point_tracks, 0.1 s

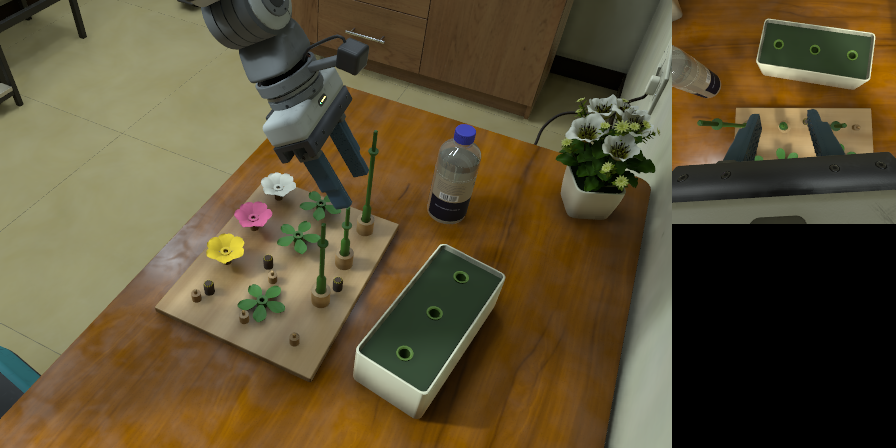R 14 -49 702, 46 74 49, -35 66 -66, 50. Camera 631, 4 -69 -72
0: (296.8, 94.1, 0.643)
1: (357.1, 163.1, 0.725)
2: (336.6, 200.2, 0.679)

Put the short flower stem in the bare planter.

0: (297.0, 94.6, 0.642)
1: (353.1, 170.8, 0.715)
2: (341.3, 192.2, 0.689)
